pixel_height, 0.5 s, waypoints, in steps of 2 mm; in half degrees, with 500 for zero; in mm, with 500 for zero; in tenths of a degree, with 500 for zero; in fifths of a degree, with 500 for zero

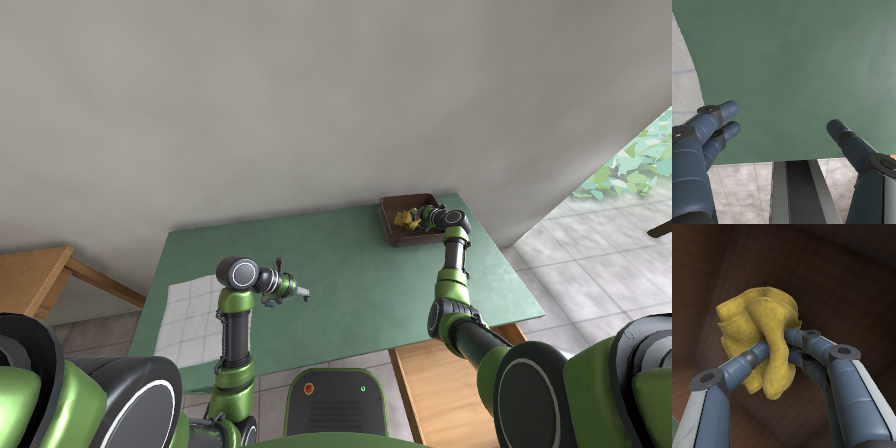R 361 780 614, -1 90 43, 64 33 -69, 13, tips 0 -22 146, 12 9 147, -12 8 147. L -145 690 244, 3 100 6, 100 -3 5, 89, tips 0 54 145, 12 -53 146, -12 -53 146. Base. Head 0 52. Camera 1636, 0 79 62, 100 0 0

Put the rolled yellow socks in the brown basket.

R412211454469479463487t500510497i500489496m500490496 L288298473500500500501t500500500i500500500m500500500 B500500500
